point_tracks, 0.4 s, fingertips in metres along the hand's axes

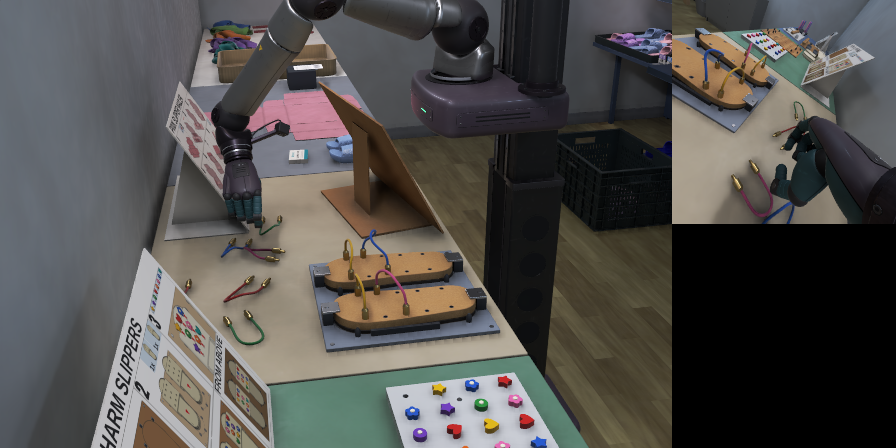R -158 3 1455, 15 92 37, 15 35 -93, 12, tips 18 28 106, 17 66 108, 7 44 74, -10 40 66, -22 39 60. Base. Camera 689, -4 -91 -42
0: (246.4, 169.2, 1.411)
1: (257.2, 222.0, 1.470)
2: (258.0, 227.5, 1.440)
3 thumb: (0.018, 0.028, 0.106)
4 index: (0.017, 0.066, 0.108)
5 middle: (0.007, 0.044, 0.074)
6 ring: (-0.010, 0.040, 0.066)
7 little: (-0.022, 0.039, 0.060)
base: (0.000, 0.000, 0.000)

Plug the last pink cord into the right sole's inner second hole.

0: (227.9, 183.0, 1.420)
1: (253.1, 230.0, 1.482)
2: (250.5, 237.3, 1.453)
4 index: (0.018, 0.067, 0.107)
5 middle: (0.007, 0.044, 0.073)
6 ring: (-0.010, 0.040, 0.065)
7 little: (-0.021, 0.039, 0.060)
